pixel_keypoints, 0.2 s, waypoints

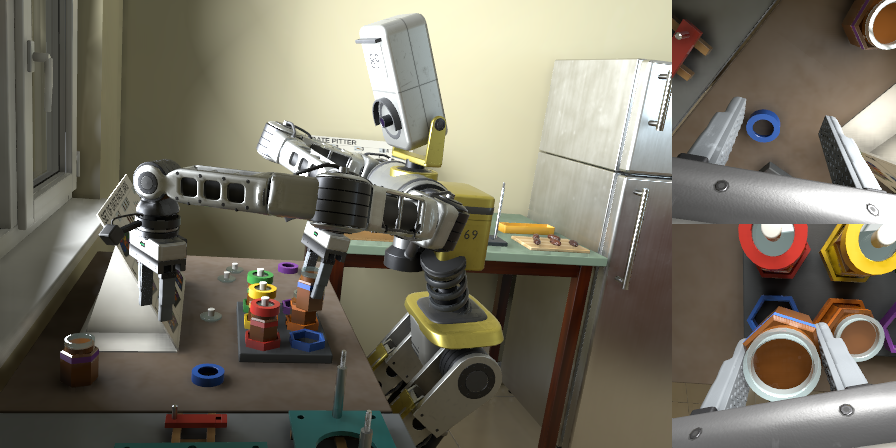R -49 124 1229, -29 95 14, -43 -26 87, 52. L -295 133 1019, -10 97 23, -64 -24 73, 65. Base. Camera 544, 10 -97 -23

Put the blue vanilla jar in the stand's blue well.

R489535500482629503465613490 L322514500309607500331633500 B500500500
